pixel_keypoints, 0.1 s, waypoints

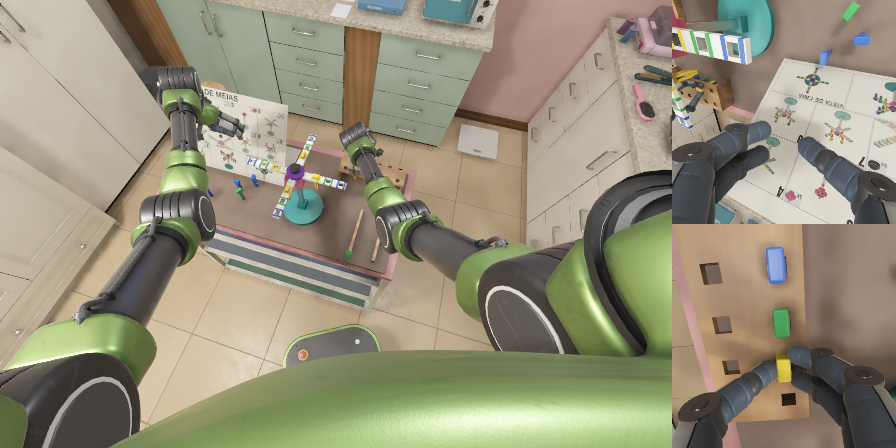R 77 -212 1043, 0 44 90, -29 86 -42, 9, tips 0 -13 146, 12 12 148, -12 12 148. L -316 -283 873, 46 21 86, -86 -11 49, 23, tips 0 21 146, 12 -19 147, -12 -19 147. Base. Camera 935, 0 -44 -90

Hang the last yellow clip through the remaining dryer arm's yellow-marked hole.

R523368459520400461519406465t500509495i500493496m500493496 L365332501393364503404363498t500500500i500501500m500500500 B500499500
